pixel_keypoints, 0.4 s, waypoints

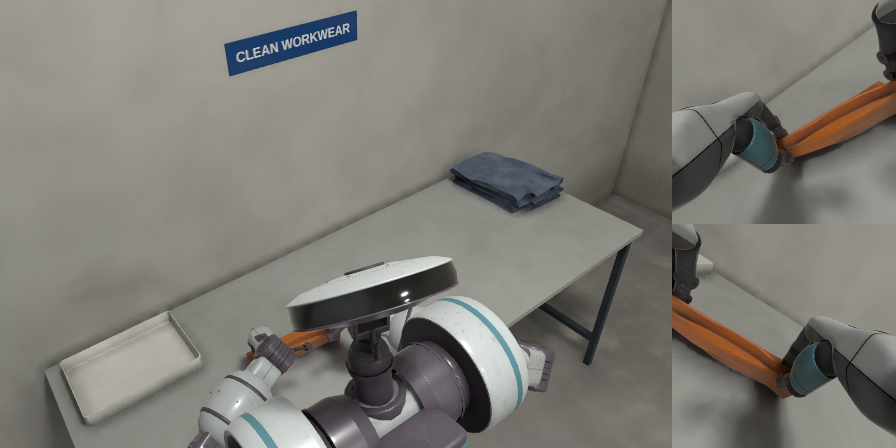R -23 329 1767, -10 66 75, -49 -68 54, 2, tips 21 44 153, 25 66 155, 6 67 155. L -214 399 1685, -8 66 75, 50 68 -54, 3, tips 22 -44 153, 30 -68 155, 4 -67 155. Base. Camera 2176, -4 -81 -58

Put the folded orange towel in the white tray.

R477564490475598494472593491t504531488i504477491m500489495 L409606487410640492407634489t503470487i499521491m502512494 B500500500
